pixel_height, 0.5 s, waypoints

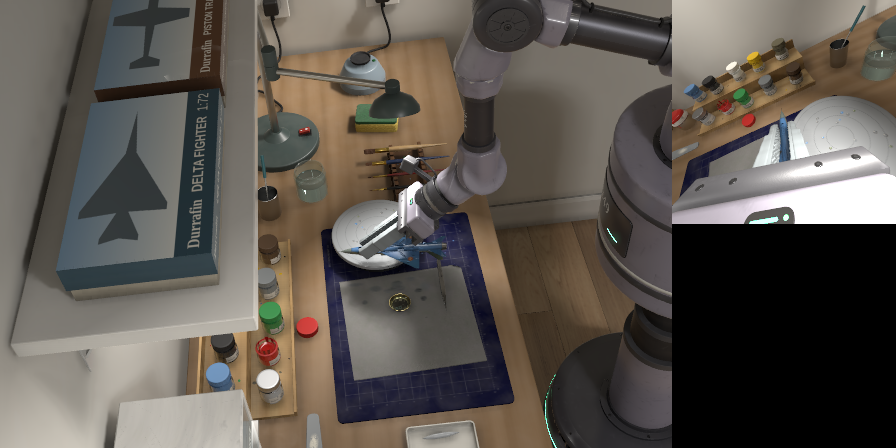R -57 1187 1060, -77 63 -5, 6 16 99, 16. Camera 1277, -7 72 69, 100 10 0

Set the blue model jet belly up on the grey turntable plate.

R356215088501513500496
